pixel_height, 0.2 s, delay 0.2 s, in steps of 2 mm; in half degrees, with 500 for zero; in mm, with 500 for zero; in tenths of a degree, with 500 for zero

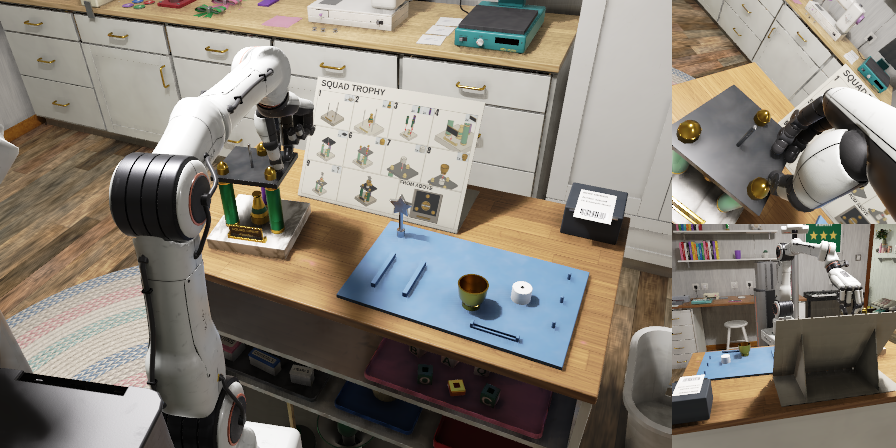R -156 671 1152, 0 100 0, 12 0 99, 23, tips 21 49 175, 34 93 178, 9 93 178, -14 57 94, -30 55 84. Base. Camera 1650, -3 59 80, 100 5 0

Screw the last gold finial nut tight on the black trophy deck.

R268167490500500500513t501486503i500500500r500500500l500500500 B500500500
